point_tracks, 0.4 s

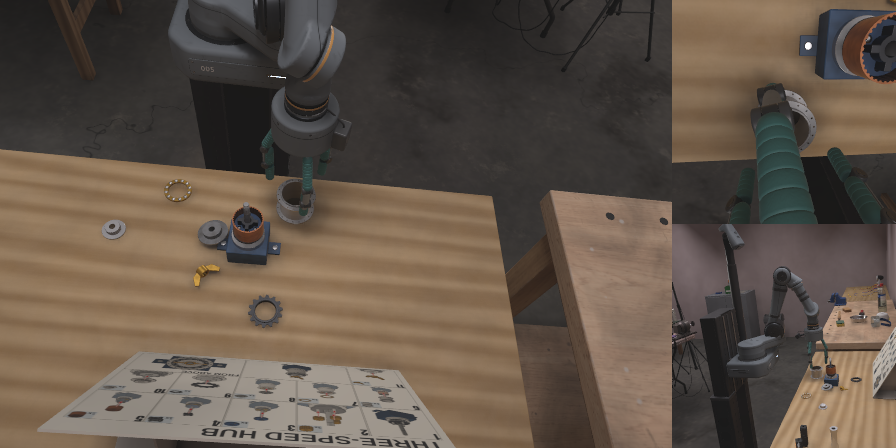R -68 -72 869, -12 51 85, -75 52 -42, 95. Base. Camera 795, 12 -51 -85
0: (301.7, 139.7, 0.767)
1: (321.7, 168.3, 0.893)
2: (272.1, 199.2, 0.845)
base: (0.000, 0.000, 0.000)

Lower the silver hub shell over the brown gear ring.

0: (299.8, 149.5, 0.787)
1: (317.3, 177.5, 0.911)
2: (273.5, 205.2, 0.867)
